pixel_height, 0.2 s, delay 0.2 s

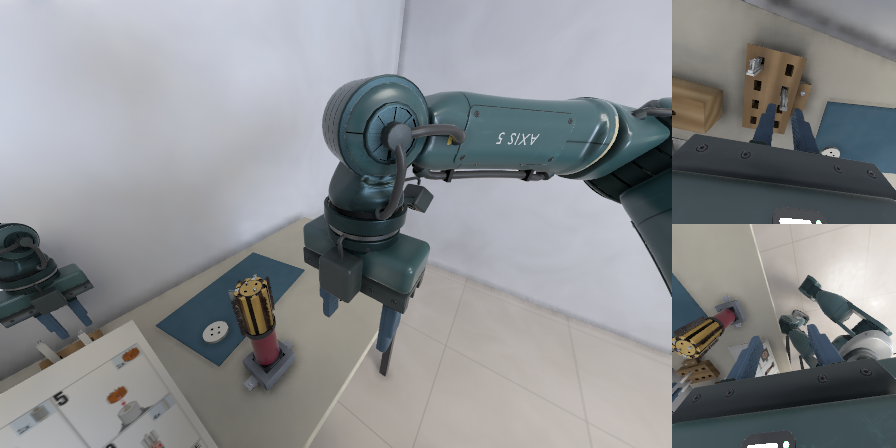R 23 228 174, -1 100 0, 80 1 -60, 64. L -542 411 300, 0 100 0, 53 0 85, 24. Base. Head -9 29. Camera 531, 0 49 87, 100 0 0

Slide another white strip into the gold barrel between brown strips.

R355319304 L080332095 B500500500
